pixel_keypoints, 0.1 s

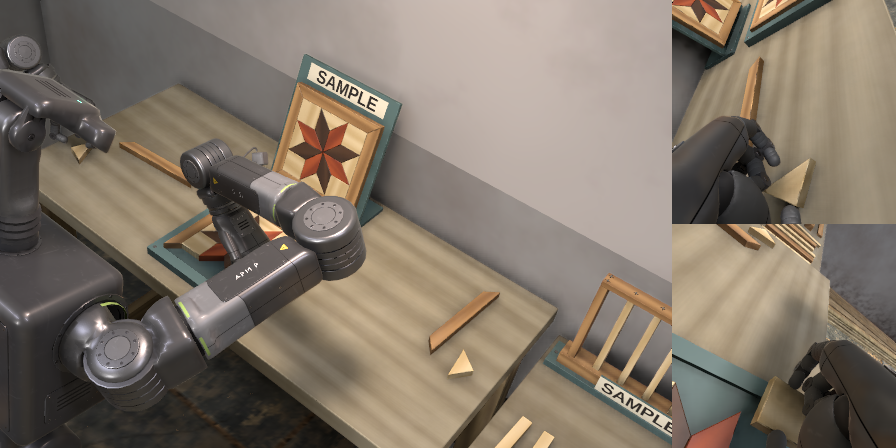R -150 89 1403, -8 73 68, 69 53 -49, 27, tips 17 19 107, 16 76 107, 6 45 62, -10 42 56, -22 41 51. L -554 -167 1668, -10 74 67, -97 -21 9, 25, tips 16 -19 106, 16 -75 108, 6 -43 74, -9 -40 66, -21 -39 59. Base. Camera 1074, 10 -74 -67

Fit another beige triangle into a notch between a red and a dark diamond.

R409495512402559508415573515t500508498i501492497m500500500r500500500l501499501 L235312500232380500253386500t500500500i500500500m500500500r500500500l500500500 B500500500
